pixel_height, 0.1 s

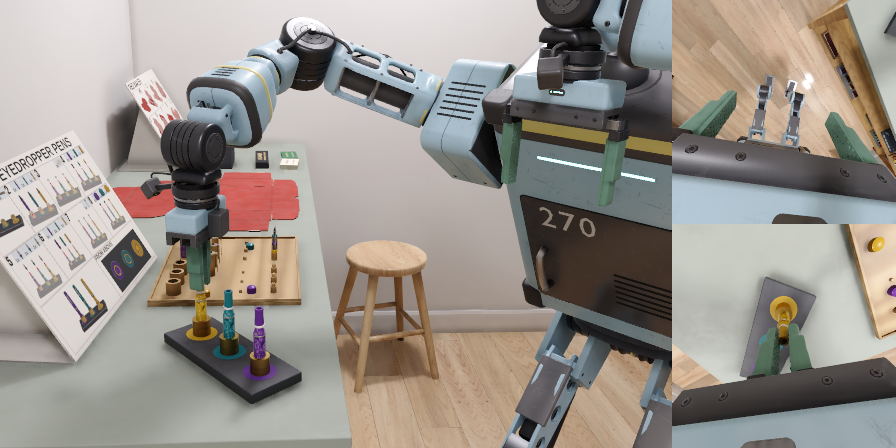R -198 415 948, 0 100 1, 24 -1 97, 13. L 259 200 757, 0 100 0, -71 0 71, 110. Base. Camera 526, 1 32 95, 100 -2 0

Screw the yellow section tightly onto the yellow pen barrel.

R199278111500527501496 L554182326 B500500500
